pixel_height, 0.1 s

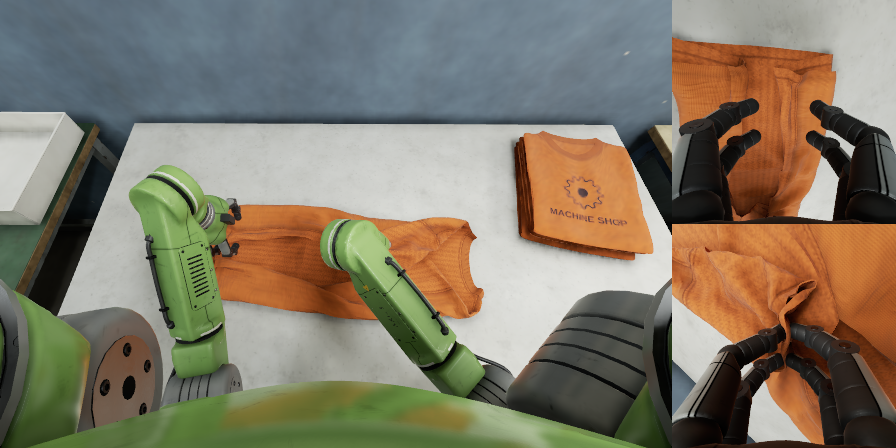R 85 669 267, 24 91 32, -64 40 -65, 0, tips 18 -2 147, 18 11 147, -18 8 148, -18 -7 148. L -241 623 298, 0 97 26, 1 -26 97, 50, tips 18 33 147, 18 -33 147, -18 -33 146, -18 33 147. Base. Head 0 63. Camera 725, 0 89 45, 100 0 0

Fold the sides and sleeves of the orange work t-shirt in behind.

R369249050503498493501t500533476i500454465m500452461r500547461 L227230102500500500501t500500500i500500500m500500500r500500500 B500500500
